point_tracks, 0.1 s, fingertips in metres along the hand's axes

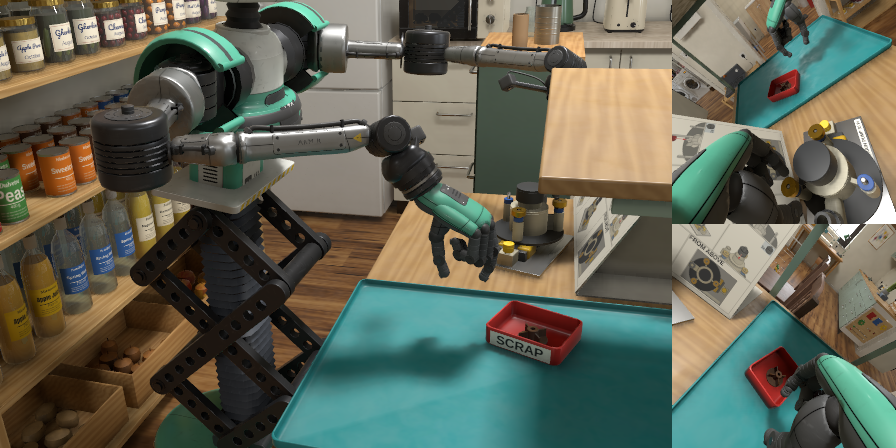R 181 66 983, 5 92 38, 95 7 -29, 24, tips 15 19 125, 15 75 125, 6 43 74, -10 40 66, -21 39 59. L 389 -66 1235, 6 92 40, 18 -40 90, 18, tips 15 -24 125, 15 -69 126, 7 -43 74, -10 -40 65, -22 -39 60. Base. Camera 558, -5 -92 -39
0: (465.2, 189.5, 0.937)
1: (447.3, 268.0, 0.990)
2: (479.0, 270.8, 0.977)
3 thumb: (0.015, 0.019, 0.125)
4 index: (0.015, 0.075, 0.125)
5 middle: (0.006, 0.043, 0.074)
6 ring: (-0.010, 0.040, 0.066)
7 little: (-0.021, 0.039, 0.059)
10: (559.3, 120.0, 1.188)
11: (553.3, 182.2, 1.252)
12: (555.5, 189.7, 1.218)
13 thumb: (0.015, -0.024, 0.125)
14 index: (0.015, -0.069, 0.126)
15 middle: (0.007, -0.043, 0.074)
16 ring: (-0.010, -0.040, 0.065)
17 little: (-0.022, -0.039, 0.060)
base: (0.000, 0.000, 0.000)

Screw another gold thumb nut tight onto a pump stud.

0: (465.1, 189.4, 0.937)
1: (447.3, 267.9, 0.989)
2: (478.9, 270.8, 0.977)
3 thumb: (0.015, 0.020, 0.125)
4 index: (0.015, 0.075, 0.126)
7 little: (-0.021, 0.039, 0.060)
10: (560.7, 120.1, 1.185)
11: (552.7, 182.5, 1.249)
12: (558.9, 190.0, 1.215)
14 index: (0.015, -0.070, 0.126)
15 middle: (0.007, -0.044, 0.074)
